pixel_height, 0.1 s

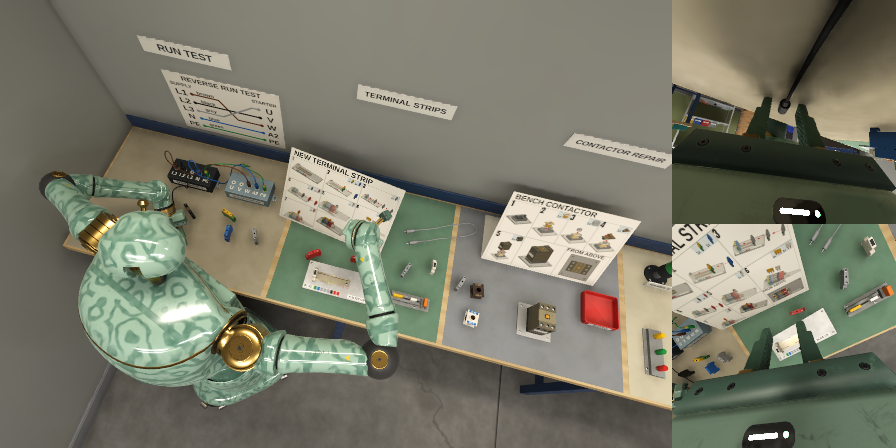R 122 1101 458, 10 93 37, 83 13 -55, 34. L -532 1399 548, 22 74 -63, 94 1 34, 34. Base. Camera 1415, 3 91 42, 100 -4 0

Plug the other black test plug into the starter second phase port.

R362237314 L178243015500500500466 B500500500
